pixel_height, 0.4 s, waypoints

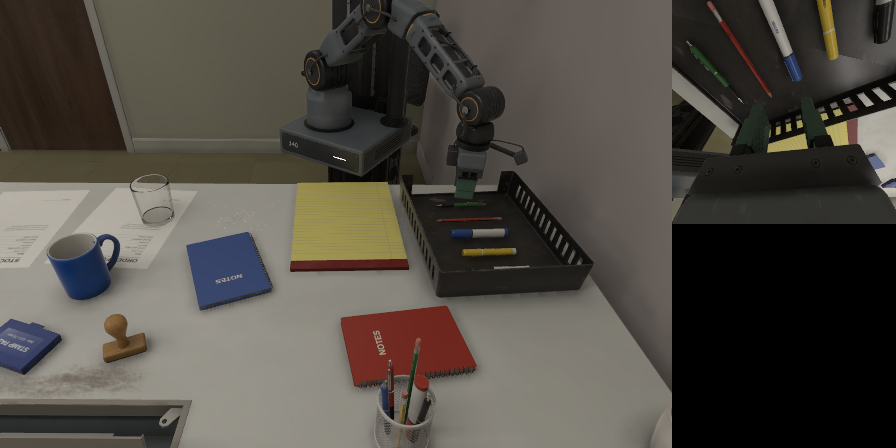R 289 499 862, -1 100 0, -20 0 -98, 41. Camera 629, 0 57 82, 100 0 0

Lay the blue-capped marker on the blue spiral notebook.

R479216060500471500500
